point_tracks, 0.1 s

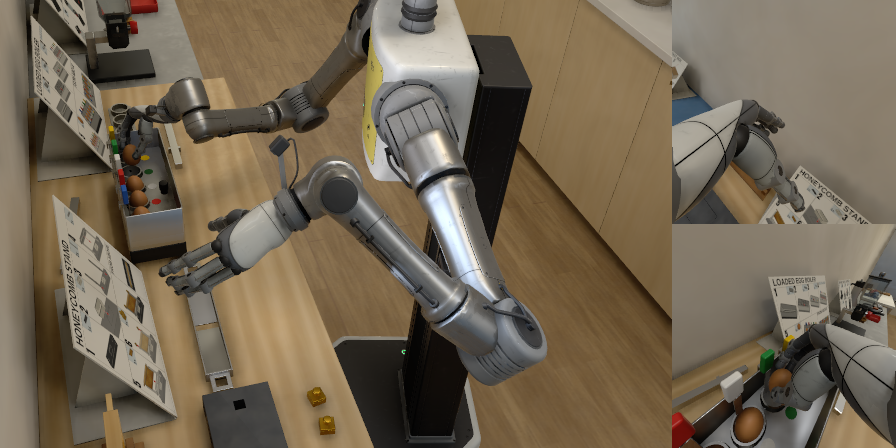R -496 -182 1859, -42 81 40, -65 -58 50, 29, tips 15 28 134, 26 70 135, 6 75 135, -11 46 60. L -211 35 1133, -79 18 59, 37 -62 69, 104, tips 9 10 133, 25 -112 135, 6 -113 135, -11 -113 131. Base. Camera 1267, 6 -76 -65
0: (145.5, 104.2, 1.811)
1: (134.9, 153.1, 1.847)
2: (124.5, 142.3, 1.871)
3: (0.015, 0.028, 0.134)
4: (0.026, 0.070, 0.135)
5: (0.006, 0.075, 0.135)
6: (-0.011, 0.046, 0.060)
10: (250.7, 232.6, 1.062)
11: (212.0, 220.4, 1.175)
12: (169.8, 274.5, 1.090)
13: (0.009, 0.010, 0.133)
14: (0.025, -0.112, 0.135)
15: (0.006, -0.113, 0.135)
16: (-0.011, -0.113, 0.131)
base: (0.000, 0.000, 0.000)

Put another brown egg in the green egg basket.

0: (145.2, 109.2, 1.820)
1: (133.2, 156.2, 1.859)
2: (125.9, 148.7, 1.876)
3: (0.016, 0.040, 0.131)
4: (0.025, 0.065, 0.134)
5: (0.007, 0.069, 0.134)
10: (251.0, 231.8, 1.063)
11: (212.2, 219.7, 1.176)
12: (170.1, 273.7, 1.091)
